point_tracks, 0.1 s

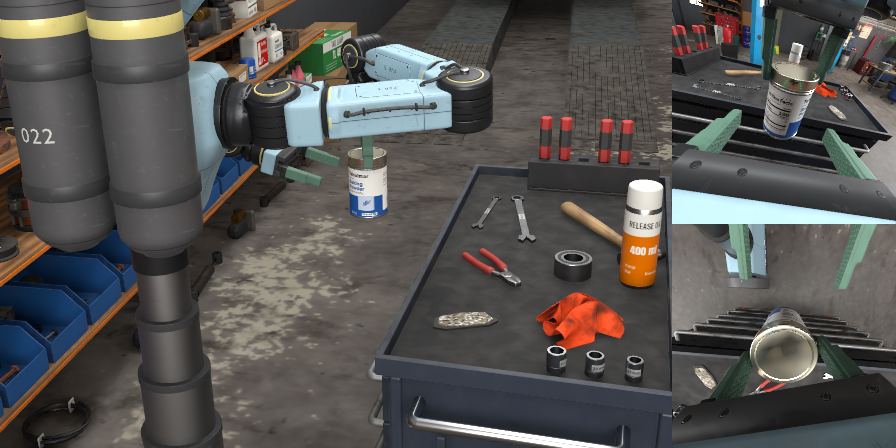R 63 -139 1849, 4 92 38, -1 -38 92, 84. L -23 -111 1896, 93 32 -18, -30 39 -87, 110. Camera 1709, -4 -92 -39
0: (364.3, 96.6, 1.804)
1: (367.2, 162.7, 1.801)
2: (364.9, 146.6, 1.898)
10: (270.9, 152.1, 1.918)
11: (313.8, 180.3, 1.839)
12: (333.4, 159.4, 1.953)

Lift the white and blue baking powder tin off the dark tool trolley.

0: (364.4, 96.3, 1.803)
1: (367.1, 161.5, 1.805)
2: (365.0, 147.0, 1.893)
10: (282.6, 157.6, 1.912)
11: (326.1, 186.1, 1.834)
12: (345.1, 164.8, 1.947)
